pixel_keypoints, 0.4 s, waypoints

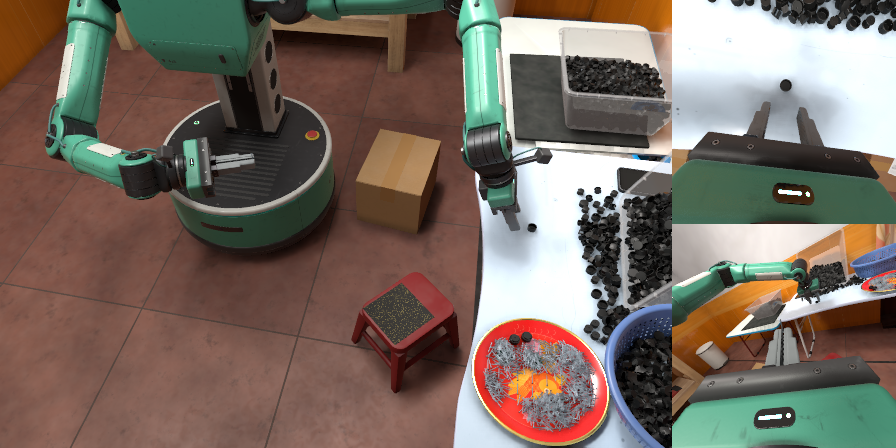R -173 -124 1043, 98 -15 12, 19 89 -42, 2. L 384 -16 1130, 46 64 62, -23 76 -61, 40. Camera 920, -6 -63 -77

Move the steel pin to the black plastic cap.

R352418500412397501413415499 L684438500698512499697480499
